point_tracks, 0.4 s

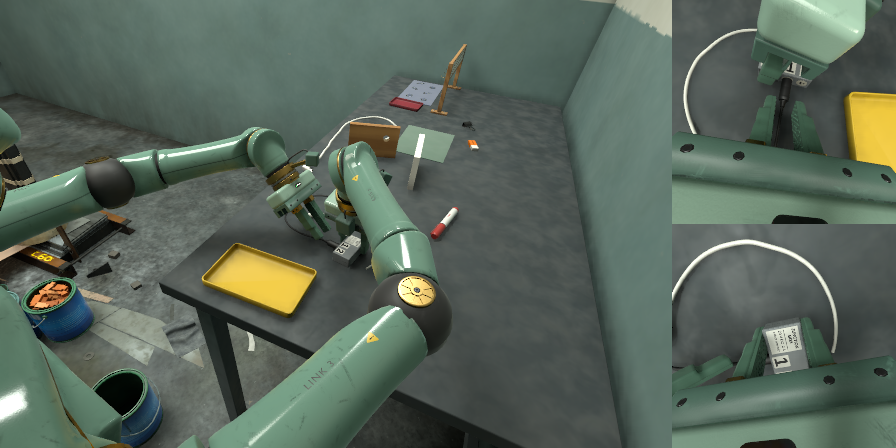R 40 41 753, 4 65 76, 85 38 -37, 39. L -32 13 749, 57 80 18, -52 52 -68, 20. Camera 522, 6 -77 -63
0: (353.4, 203.2, 0.662)
1: (341.8, 236.6, 0.764)
2: (365.5, 247.6, 0.742)
10: (286.8, 182.7, 0.727)
11: (314.6, 234.1, 0.735)
12: (325.0, 224.1, 0.763)

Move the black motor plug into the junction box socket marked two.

0: (353.2, 203.3, 0.662)
1: (344.5, 238.0, 0.761)
2: (362.3, 246.2, 0.745)
10: (289.7, 186.6, 0.729)
11: (317.4, 237.8, 0.737)
12: (327.7, 227.7, 0.764)
